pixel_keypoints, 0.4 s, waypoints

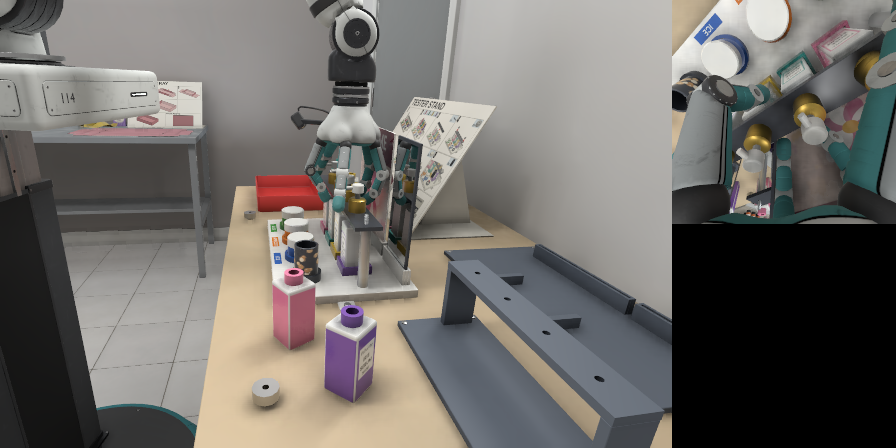R 18 -53 707, -3 94 33, 98 -3 19, 56, tips 0 -36 146, 113 -36 129, 21 29 146, -22 29 146, -112 -36 130. Base. Camera 299, 3 -94 -33

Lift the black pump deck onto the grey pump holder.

R512349500490454501528453499t500505500i500500500m497497500r502497500l498499498 B500500500
